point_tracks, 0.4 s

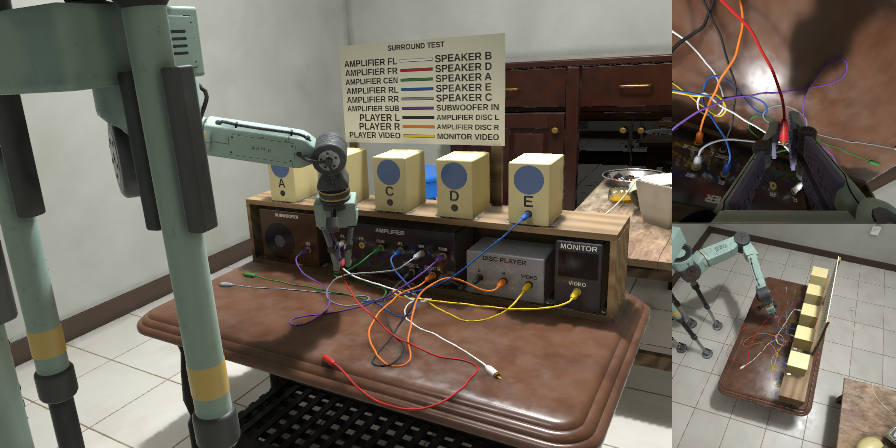R 14 74 1305, 10 86 49, -99 4 14, 10. Base. Camera 562, -8 -96 -28
0: (335.5, 208.7, 1.246)
1: (348.3, 257.3, 1.303)
2: (334.3, 257.7, 1.307)
base: (0.000, 0.000, 0.000)

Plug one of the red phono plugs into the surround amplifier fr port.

0: (334.2, 202.6, 1.343)
1: (348.1, 248.6, 1.394)
2: (340.5, 247.8, 1.404)
